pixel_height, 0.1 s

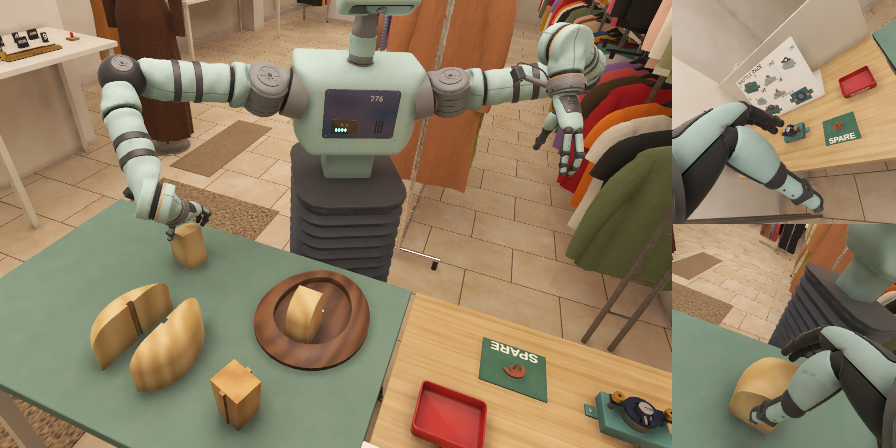R -309 625 775, -28 94 21, 59 0 81, 71, tips 13 -1 104, 17 81 105, 3 83 105. L 436 342 706, 0 100 0, -15 0 99, 81, tips 13 10 103, 18 -89 104, 3 -90 105. Base. Camera 721, 5 60 80, 100 -8 0

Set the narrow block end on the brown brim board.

R185233081500500500489t500506500i500494500m500495500 L550156379500500500500 B500500500
